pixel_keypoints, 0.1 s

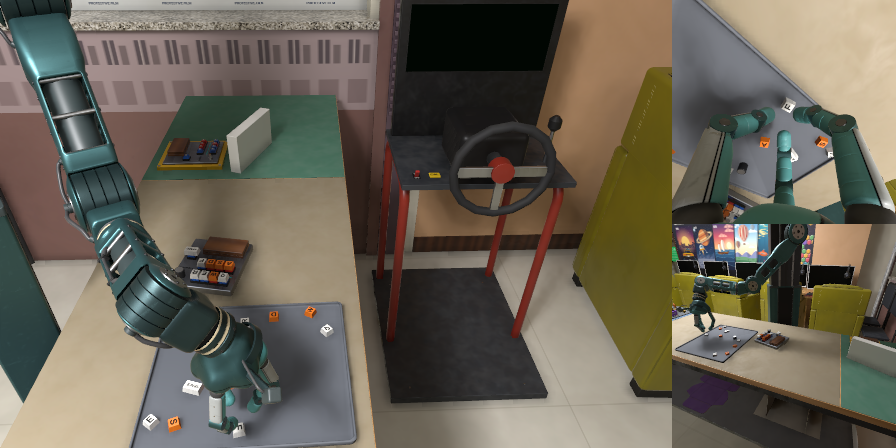R -142 265 726, -1 81 59, -97 14 -21, 26, tips 0 -21 153, 19 11 153, -19 11 153. Base. Camera 1495, 1 -81 -58

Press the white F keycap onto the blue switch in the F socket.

R394702502418778501389788502t500500500i500500500m500500500 B500500500
